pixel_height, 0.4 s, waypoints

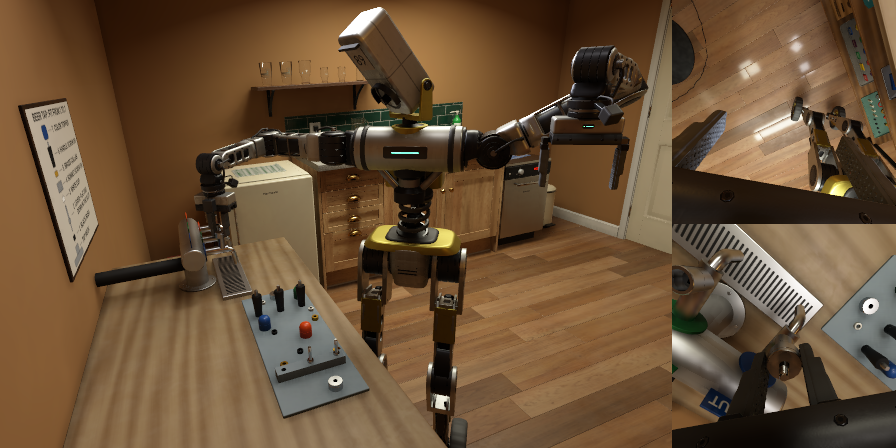R -372 436 1184, 0 100 0, 96 0 -26, 31. L 453 218 784, 0 100 0, -94 0 33, 110. Base. Camera 641, -2 34 94, 100 5 0

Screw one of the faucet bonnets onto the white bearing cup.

R219231205500610501469 L576181423 B500500500
